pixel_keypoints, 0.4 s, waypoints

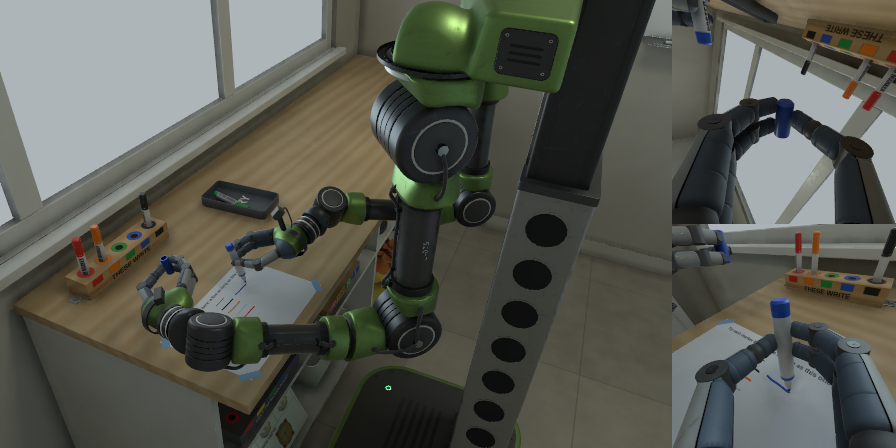R -212 72 1183, -95 31 -6, -23 -56 79, 9, tips 0 -13 144, 12 13 146, -12 13 146. L -322 84 1050, -24 -56 79, -95 31 -6, 9, tips 0 13 143, 12 -13 146, -12 -13 146. Base. Camera 1583, 4 -82 -57

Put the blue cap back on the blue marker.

R443445416386476417385468412t500537476i500463474m500463475 L332628500327566500337561500t500464476i500536476m500538475
